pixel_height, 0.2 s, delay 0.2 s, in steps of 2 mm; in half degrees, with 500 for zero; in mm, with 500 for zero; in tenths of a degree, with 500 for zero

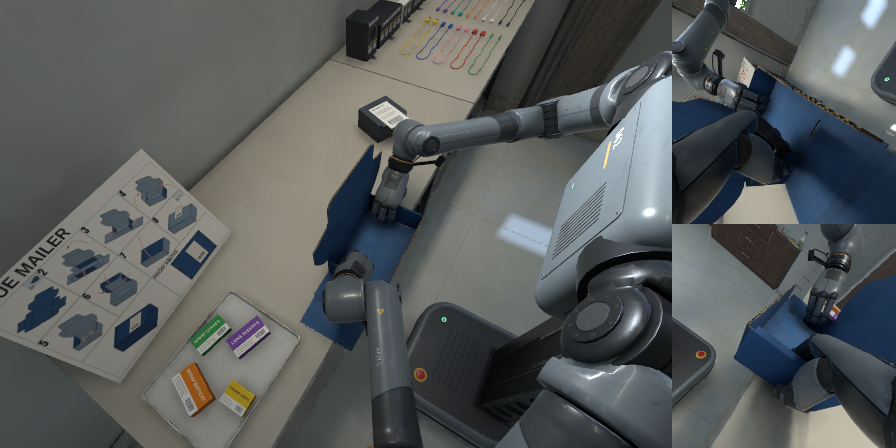R 126 748 518, 0 100 -1, -50 0 -86, 5, tips 17 39 122, 25 60 123, 6 61 123, -14 60 121. L 1 733 325, -36 90 26, -60 -1 -80, 0, tips 15 -40 123, 24 -54 124, 6 -53 124, -13 -52 120. Base. Camera 1565, -3 84 55, 100 4 0

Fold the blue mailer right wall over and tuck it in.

R390214407500500499495t502518493i499493497m500496498r500497498 L346278411499500499500t505470485i499517492m500510495r500503499 B500500500
